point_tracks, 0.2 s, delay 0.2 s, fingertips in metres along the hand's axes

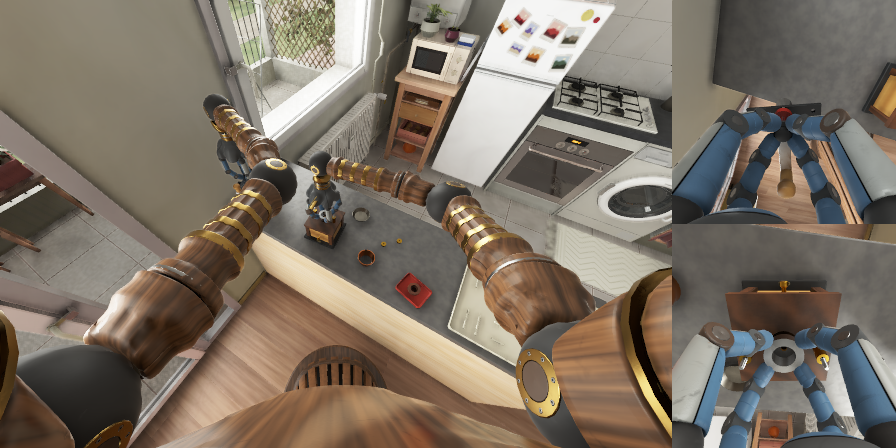R -51 -45 1019, 0 56 83, -35 -78 53, 43, tips 0 -31 178, 31 0 179, 0 32 178, -32 0 179. L -378 -210 980, 0 56 83, 84 -45 31, 17, tips 0 17 178, 18 0 178, 0 -20 179, -19 0 179. Base. Camera 1867, 0 -56 -83
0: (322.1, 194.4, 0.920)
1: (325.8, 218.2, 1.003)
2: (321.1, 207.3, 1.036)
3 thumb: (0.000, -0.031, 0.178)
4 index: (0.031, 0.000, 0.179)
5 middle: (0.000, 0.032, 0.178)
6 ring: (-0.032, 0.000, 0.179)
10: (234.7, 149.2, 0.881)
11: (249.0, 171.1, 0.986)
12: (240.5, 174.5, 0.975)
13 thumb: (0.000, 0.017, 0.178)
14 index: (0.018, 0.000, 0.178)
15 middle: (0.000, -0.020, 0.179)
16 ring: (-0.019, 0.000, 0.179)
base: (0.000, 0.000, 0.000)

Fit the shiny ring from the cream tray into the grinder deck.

0: (322.2, 195.7, 0.926)
1: (325.3, 218.0, 1.012)
2: (321.7, 209.6, 1.038)
3 thumb: (0.000, -0.022, 0.175)
4 index: (0.016, 0.001, 0.172)
5 middle: (-0.001, 0.018, 0.172)
6 ring: (-0.016, -0.001, 0.172)
10: (234.6, 149.0, 0.880)
11: (247.2, 171.6, 0.983)
12: (242.1, 173.6, 0.976)
13 thumb: (-0.002, 0.006, 0.172)
14 index: (0.001, -0.003, 0.168)
15 middle: (-0.005, 0.015, 0.153)
16 ring: (0.010, -0.010, 0.159)
